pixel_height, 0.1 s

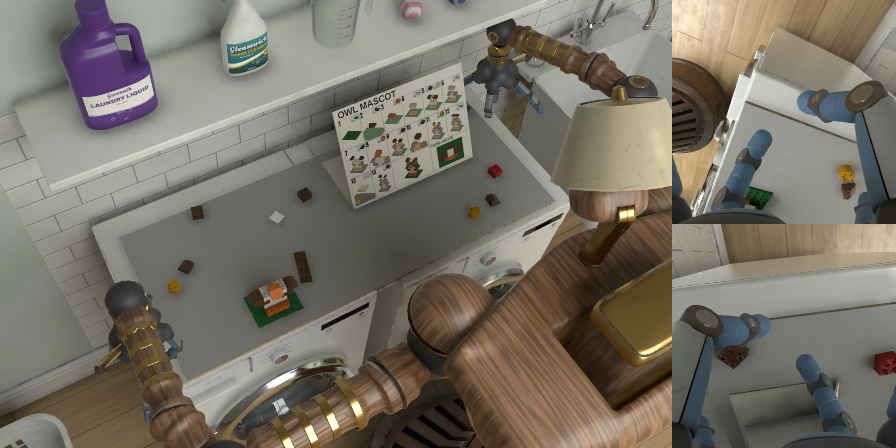R 560 1584 1516, 13 99 -6, -35 -1 -94, 44, tips 0 -32 179, 146 0 157, 0 32 178, -146 0 157. L -349 1553 656, 0 100 0, -99 0 -15, 44, tips 0 32 178, 146 0 158, 0 -32 179, -146 0 157. Base. Camera 1674, 4 83 56, 100 -5 0

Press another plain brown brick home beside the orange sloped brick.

R477099085505496512499t500501500m500500500r500500500 L149357122i499500500m500500500r501500501 B500500500
